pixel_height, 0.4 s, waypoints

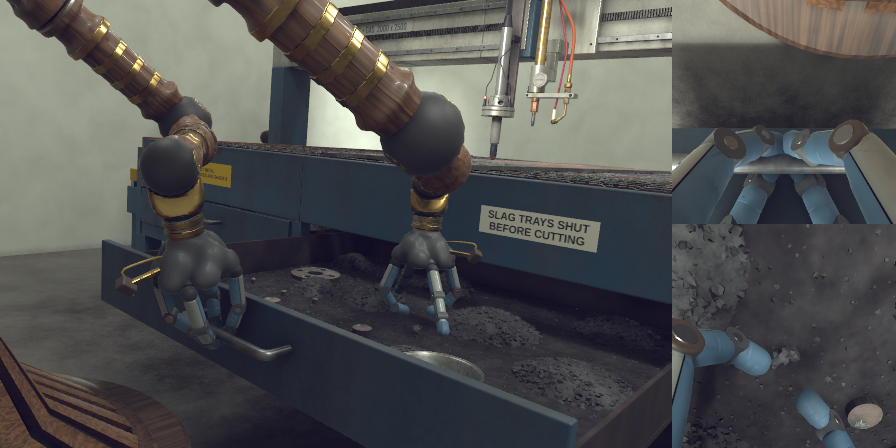R 196 350 1152, 0 100 0, -98 0 -17, 38, tips 0 -28 163, 146 0 157, 0 29 163, -144 0 160. L -172 326 873, 21 95 22, -98 21 1, 1, tips 0 10 175, 7 -2 176, -2 -11 177, -11 -1 177. Camera 386, 1 15 99, 100 -7 0

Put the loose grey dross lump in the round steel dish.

R415330002500500499500t500500500i500500500m500500500r496500496 L209335065500500500499t500478483i464502468m502540466r539501466
